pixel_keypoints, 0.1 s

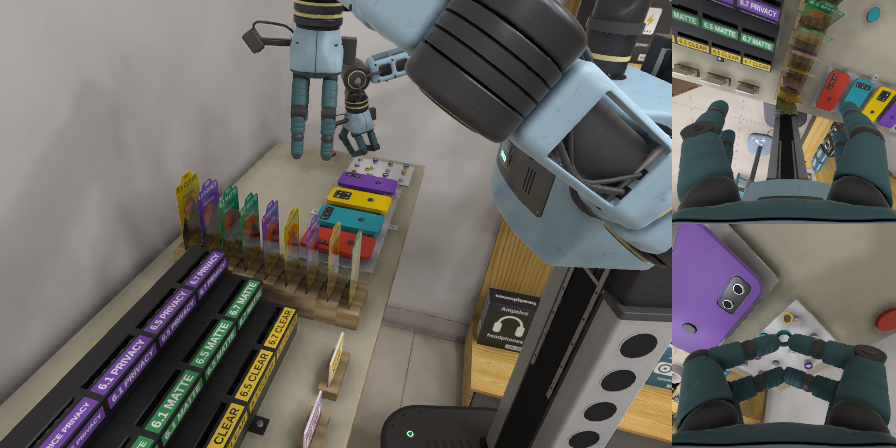R 65 -185 1252, 9 79 60, -49 -49 72, 6, tips 19 -11 109, 19 11 109, -19 6 107, -19 -6 107. L -31 -129 636, -6 85 53, -1 -53 85, 112, tips 19 66 131, 19 -66 131, -19 -66 131, -19 66 131. Base. Camera 568, 7 -84 -53

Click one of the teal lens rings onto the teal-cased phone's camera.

R514347449519414454515409450t500505497i500491494m500495497r500505497 L481221500 B500500500
